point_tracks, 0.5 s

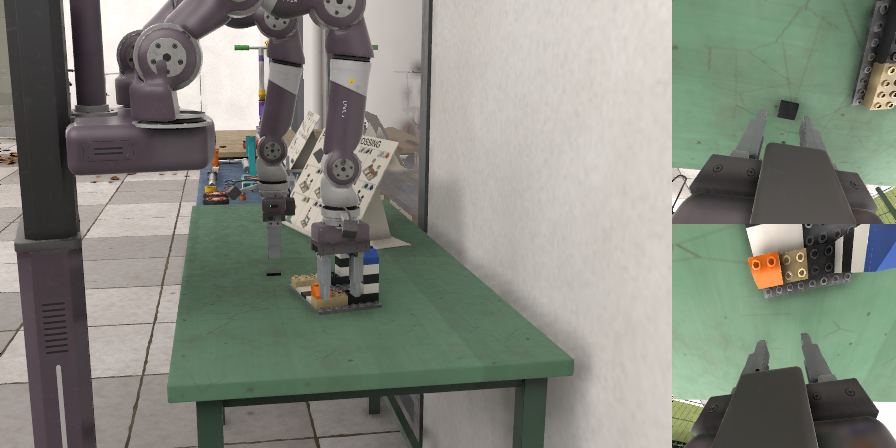R 7 118 1389, -1 98 21, 94 -7 34, 48. L -136 56 1718, 0 98 22, 9 22 -97, 49. Base. Camera 480, 0 -98 -22
0: (339.5, 223.6, 1.363)
1: (321.2, 291.0, 1.377)
2: (356.5, 287.3, 1.400)
10: (272.5, 195.0, 1.692)
11: (273.9, 252.2, 1.685)
12: (273.4, 244.5, 1.752)
base: (0.000, 0.000, 0.000)

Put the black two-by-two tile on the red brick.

0: (339.3, 223.7, 1.363)
1: (320.9, 291.1, 1.377)
2: (356.3, 287.4, 1.400)
10: (272.4, 196.6, 1.692)
11: (274.0, 253.8, 1.685)
12: (273.9, 246.1, 1.751)
